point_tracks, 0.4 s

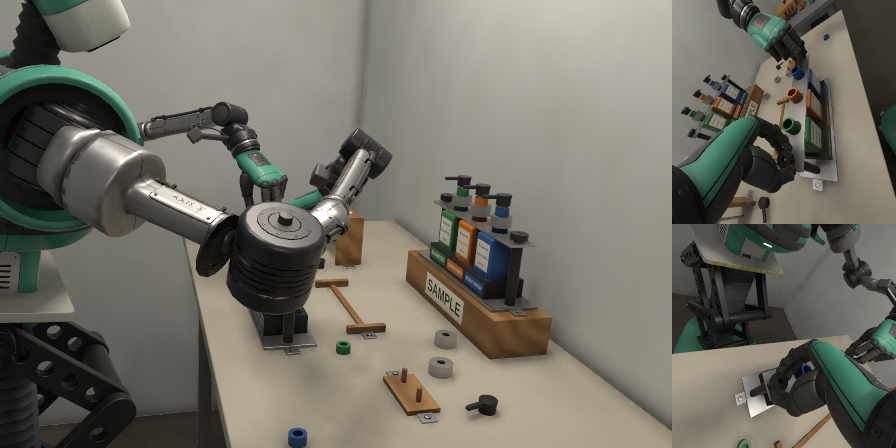R -69 68 1065, -8 97 23, -87 -18 45, 21, tips 15 29 124, 23 66 125, 6 63 125, -10 43 56, -22 42 51. L -151 -7 1313, -1 96 28, -73 -20 66, 21, tips 15 -29 124, 24 -63 124, 7 -67 125, -10 -43 56, -22 -42 51. Base. Camera 1293, 6 -96 -27
0: (297.0, 192.1, 1.038)
1: (303.1, 267.6, 1.056)
2: (281.6, 262.4, 1.075)
3: (0.015, 0.029, 0.124)
4: (0.023, 0.066, 0.125)
5: (0.006, 0.063, 0.125)
6: (-0.010, 0.043, 0.056)
7: (-0.022, 0.042, 0.051)
10: (257.8, 159.7, 1.279)
11: (252.6, 217.3, 1.326)
12: (265.9, 221.2, 1.299)
13: (0.015, -0.029, 0.124)
14: (0.024, -0.063, 0.124)
15: (0.007, -0.067, 0.125)
16: (-0.010, -0.043, 0.056)
17: (-0.022, -0.042, 0.051)
base: (0.000, 0.000, 0.000)

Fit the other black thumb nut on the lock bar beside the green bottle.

0: (297.2, 192.3, 1.038)
1: (298.6, 267.0, 1.058)
2: (286.1, 263.3, 1.072)
3: (0.017, 0.042, 0.121)
4: (0.023, 0.059, 0.124)
5: (0.006, 0.062, 0.124)
6: (-0.011, 0.043, 0.056)
7: (-0.021, 0.041, 0.052)
10: (257.6, 160.8, 1.280)
11: (255.4, 219.1, 1.322)
12: (262.9, 221.7, 1.304)
13: (0.014, -0.040, 0.121)
14: (0.023, -0.062, 0.124)
15: (0.006, -0.059, 0.122)
17: (-0.021, -0.041, 0.052)
